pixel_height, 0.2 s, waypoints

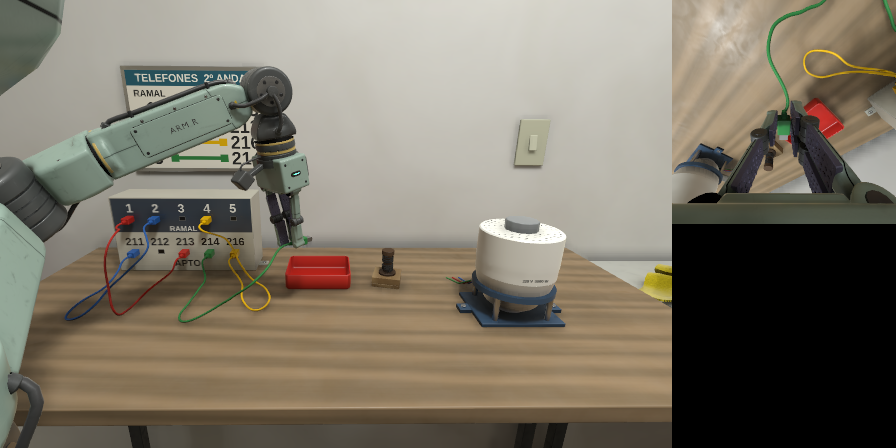R -76 210 611, 13 98 12, -69 0 72, 16. Base. Camera 362, 0 29 96, 100 -1 0

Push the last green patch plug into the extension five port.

R278230155500481500484 B500500500
